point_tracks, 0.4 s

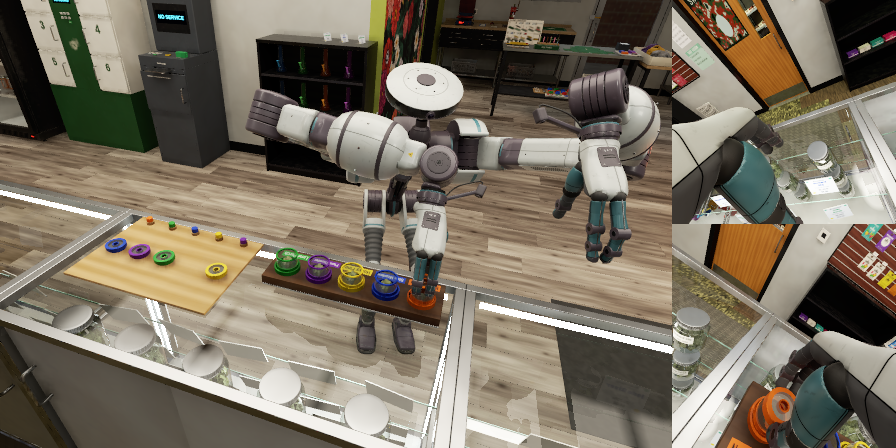R 200 125 898, -3 85 52, -33 48 -81, 46, tips 21 22 153, 34 88 154, 9 89 154. L 459 12 762, -2 84 54, -1 -54 84, 119, tips 21 14 152, 30 -130 154, 6 -130 154. Base. Camera 678, 2 -84 -54
0: (433.0, 233.9, 0.835)
1: (426.5, 270.3, 0.925)
2: (422.2, 287.8, 0.871)
3: (0.021, 0.022, 0.153)
4: (0.034, 0.088, 0.154)
5: (0.009, 0.089, 0.154)
10: (600.6, 172.1, 0.697)
11: (559.3, 210.7, 0.820)
12: (597.3, 251.5, 0.703)
13: (0.021, 0.014, 0.152)
14: (0.030, -0.130, 0.154)
15: (0.006, -0.130, 0.154)
base: (0.000, 0.000, 0.000)

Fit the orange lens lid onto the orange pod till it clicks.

0: (432.5, 235.3, 0.837)
1: (426.1, 271.2, 0.928)
2: (421.6, 289.6, 0.872)
3: (0.022, 0.020, 0.153)
4: (0.034, 0.090, 0.154)
5: (0.009, 0.091, 0.154)
10: (600.7, 171.9, 0.697)
11: (559.3, 210.5, 0.820)
12: (597.4, 251.4, 0.703)
